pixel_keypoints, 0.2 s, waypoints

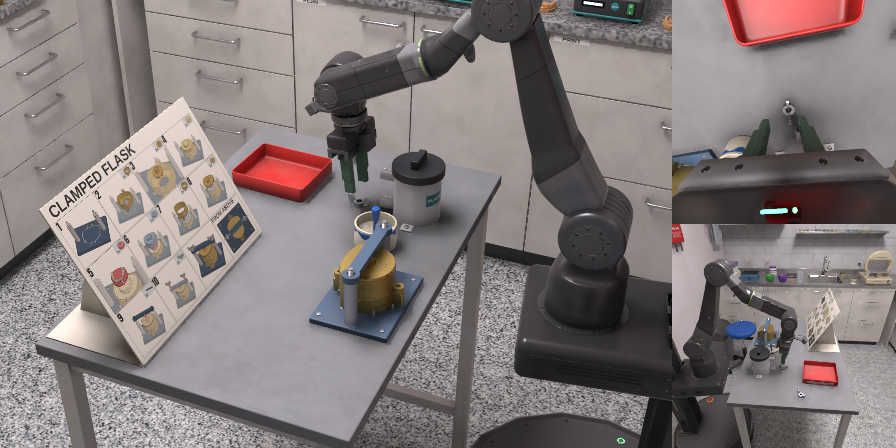R 41 -85 1946, 11 86 49, 51 -47 72, 41. Camera 1063, -1 -83 -55

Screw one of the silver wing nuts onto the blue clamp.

R515357506515449506529429506
